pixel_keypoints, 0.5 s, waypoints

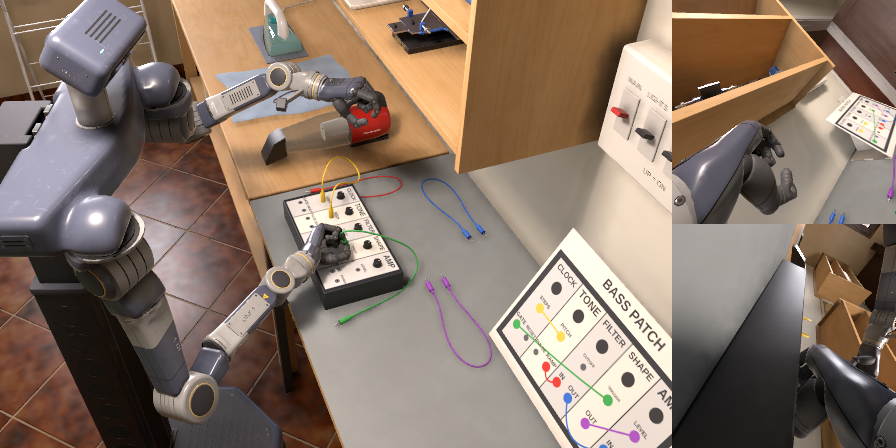R 34 48 1626, 93 -3 36, -26 -76 59, 0, tips 16 37 105, 19 57 109, 6 45 62, -10 43 56, -22 42 51. L 83 -229 1570, 69 69 20, -58 37 73, 8, tips 18 -30 107, 18 -64 108, 6 -43 74, -10 -41 66, -21 -39 60. Base. Camera 2053, -3 -74 -67

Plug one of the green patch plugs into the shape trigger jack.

R465519490516523491513514491t504514493i503483489m500501499r499501498l500501499 L499287500532350500540341500t500500500i500500500m500500500r500500500l500500500 B500500500
